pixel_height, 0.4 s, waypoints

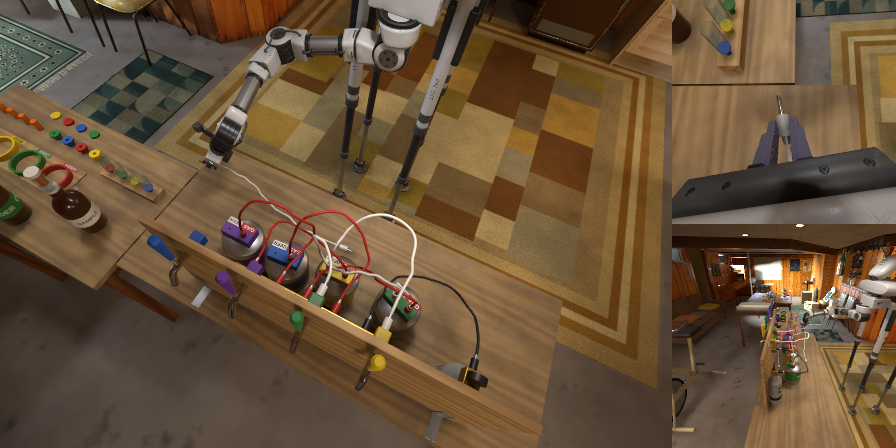R -388 947 736, -49 86 15, 25 -3 97, 16. Base. Camera 1085, 5 88 47, 100 -5 0

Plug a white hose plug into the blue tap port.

R228143254499453490484 B500500500
